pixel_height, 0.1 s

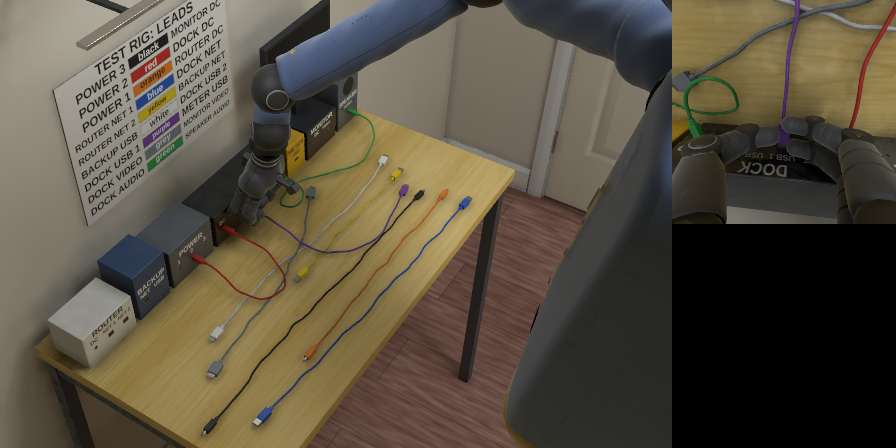R -166 1328 1425, -17 97 19, -56 7 -82, 4, tips 0 -16 160, 15 7 161, -15 14 161. Base. Camera 1370, 0 69 72, 100 0 0

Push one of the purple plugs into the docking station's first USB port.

R254208042500500500496t500509495i500493496m500493496 B500500500
